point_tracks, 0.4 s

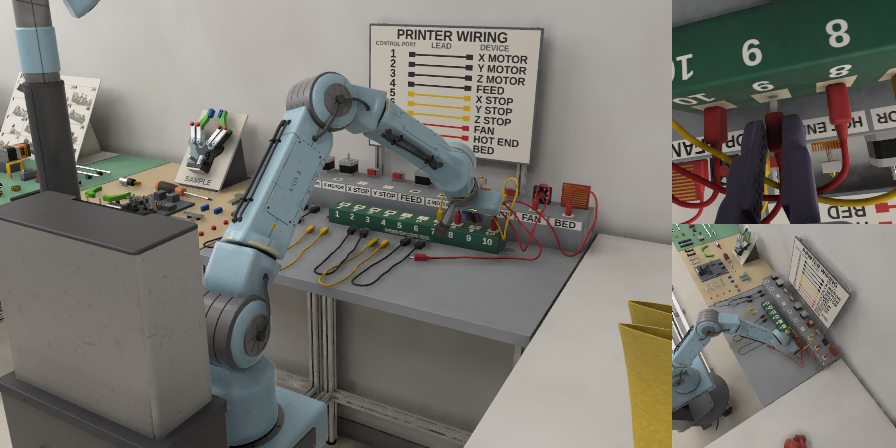R 300 -18 1492, 36 50 79, -86 -16 49, 11. Base. Camera 1419, -1 -94 -34
0: (459.0, 185.4, 1.397)
1: (477.4, 215.8, 1.484)
2: (463.8, 213.6, 1.500)
base: (0.000, 0.000, 0.000)

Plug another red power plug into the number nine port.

0: (459.0, 190.3, 1.401)
1: (474.9, 219.9, 1.491)
2: (466.3, 218.5, 1.500)
